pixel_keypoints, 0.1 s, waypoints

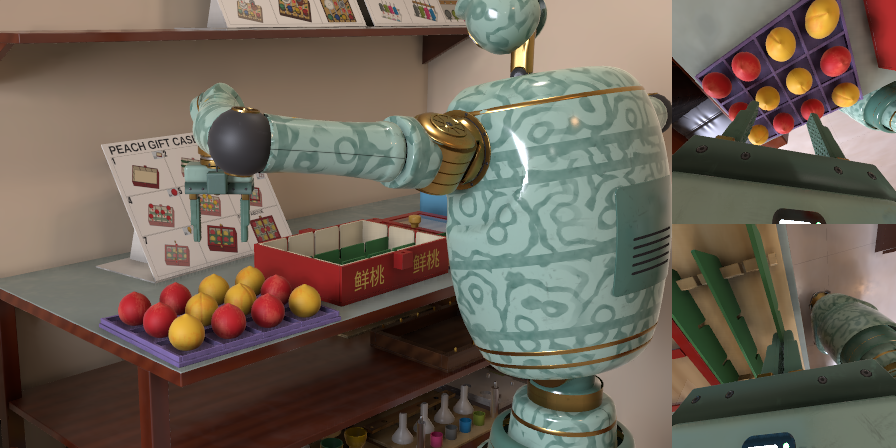R 390 17 1996, 0 97 23, 70 16 -70, 3. L -195 17 1549, -1 97 23, 100 1 1, 68. Base. Camera 523, 0 -97 -22

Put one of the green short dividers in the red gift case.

R680406496674486495680488497 L383409500 B500500500
